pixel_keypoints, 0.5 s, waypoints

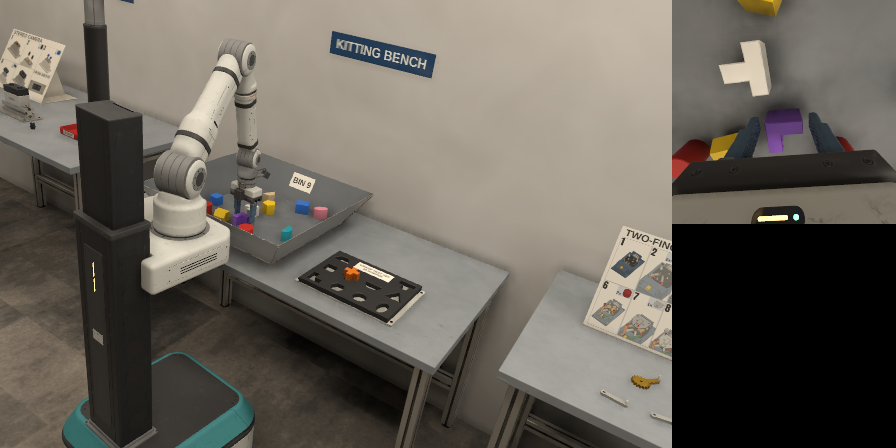R -328 -29 2028, -13 89 43, 80 36 -49, 62. Base. Camera 945, 13 -89 -44

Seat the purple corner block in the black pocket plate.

R410441500403483497413491504 B500500500
